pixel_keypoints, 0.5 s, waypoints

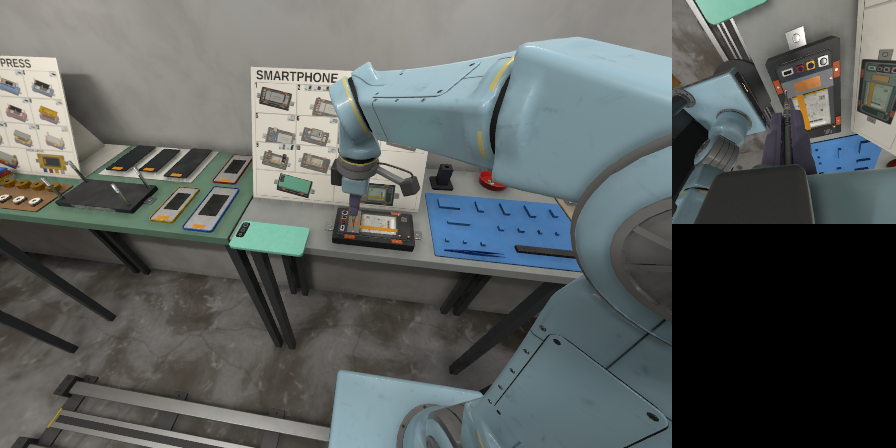R 35 -31 486, -1 69 73, 24 -71 67, 7. Base. Head 8 46. Camera 426, 0 -70 -72

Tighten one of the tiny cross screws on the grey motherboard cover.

R519395517511479527520475499 B500500500
